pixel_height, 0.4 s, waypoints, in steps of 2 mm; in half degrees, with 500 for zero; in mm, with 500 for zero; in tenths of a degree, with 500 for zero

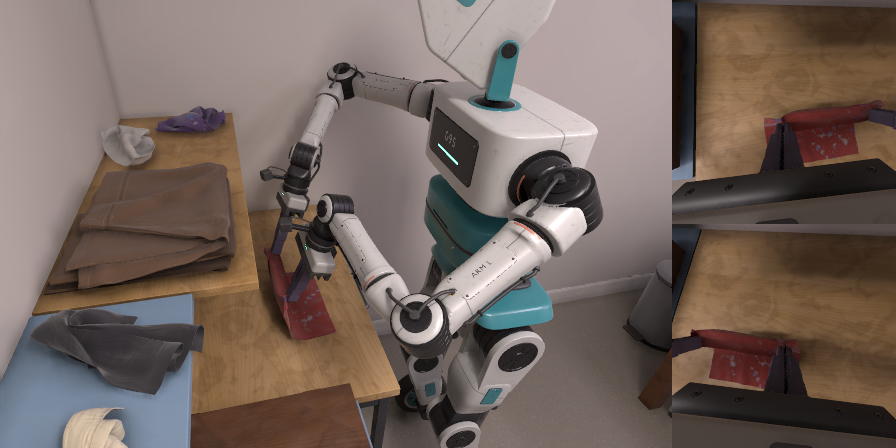R -140 697 926, -28 92 -26, -29 17 94, 2. L -82 697 750, -36 93 3, -29 -14 95, 2. Base. Camera 1575, 1 55 83, 100 -3 0

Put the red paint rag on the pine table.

R297258417504497486499 L317304416504502485498 B500500500
